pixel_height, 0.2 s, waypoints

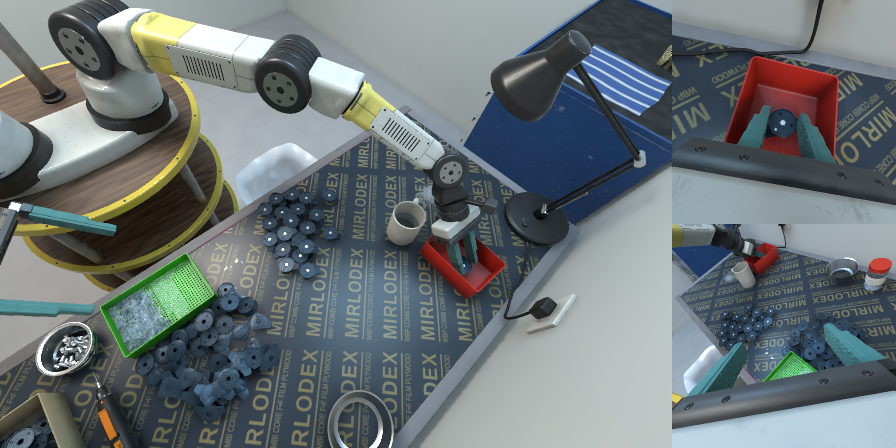R -333 436 164, 78 62 10, 6 8 -100, 110. L 351 675 281, 40 77 -49, -78 0 -63, 39. Camera 708, 4 87 49, 100 -5 0

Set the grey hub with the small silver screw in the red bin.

R094266272500500500500 L465263033500500500514
